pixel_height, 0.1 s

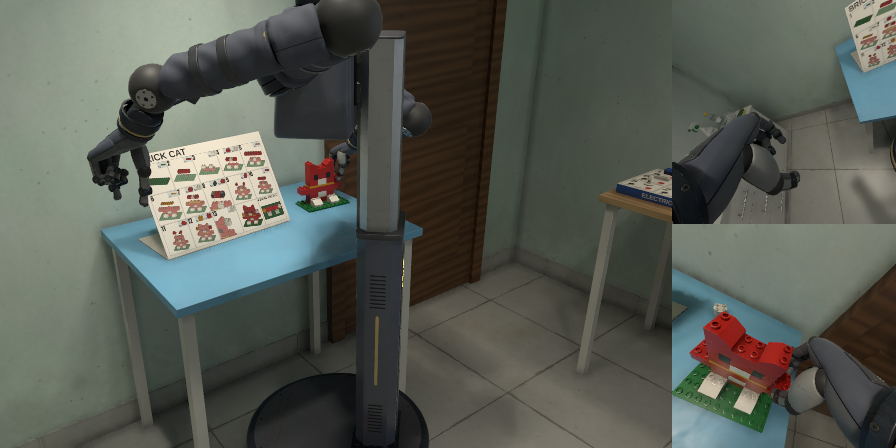R -8 639 1942, -17 98 -9, -53 -1 85, 23, tips 15 25 124, 23 62 125, 6 63 124, -10 43 56, -22 42 51. L -361 350 965, 0 100 0, 88 0 -48, 31, tips 15 -15 124, 15 -78 125, 6 -43 74, -10 -40 66, -21 -40 59. Base. Camera 722, 0 39 92, 100 1 0

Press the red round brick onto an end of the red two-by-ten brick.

R334177077499500500485t505537485i498482493m500484493r500500500l501499501 L129193373500500500501t500500500i500500500m500500500r500500500l500500500 B500500500
